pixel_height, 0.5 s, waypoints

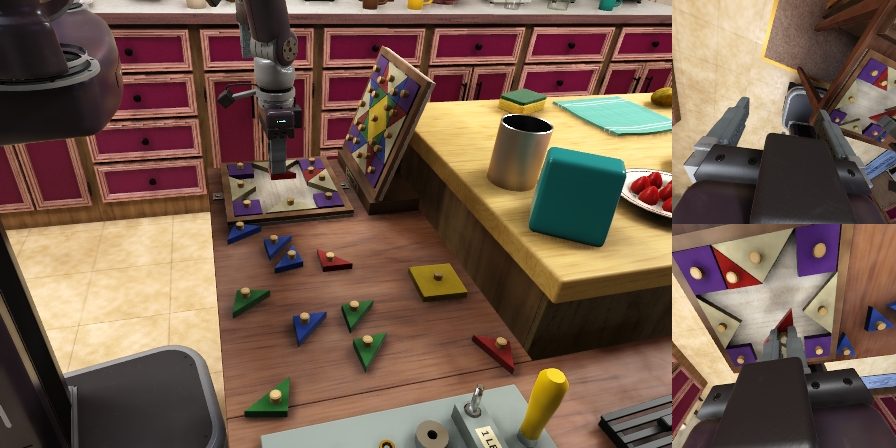R -93 428 843, 0 100 -1, 29 -1 -96, 12. L -174 305 1135, 1 100 0, 42 0 -91, 94. Base. Camera 502, 3 55 83, 100 -5 0

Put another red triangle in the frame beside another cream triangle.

R261151065501499500488 L253057196500500500500 B500500500
